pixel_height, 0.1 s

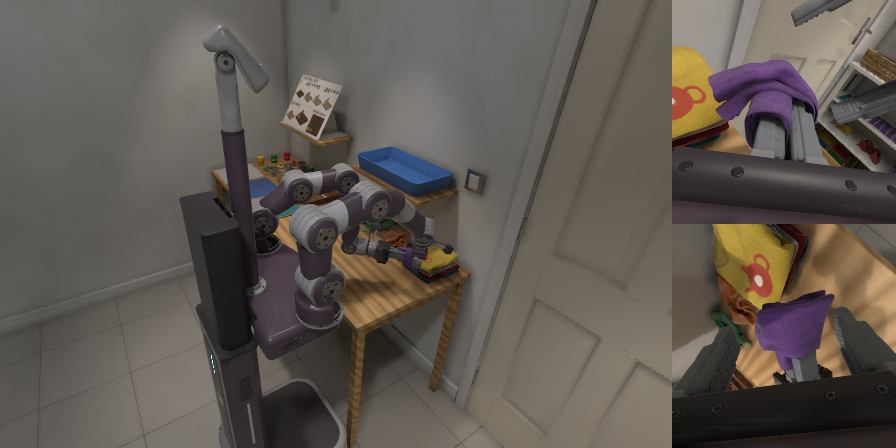R 312 748 1098, 15 78 60, -24 62 -75, 92. L 286 790 1131, 97 7 -23, -21 -23 -95, 8. Base. Camera 951, 1 50 86, 100 -2 0

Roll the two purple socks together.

R418254181500502501500 L408255161500500500493 B500500500
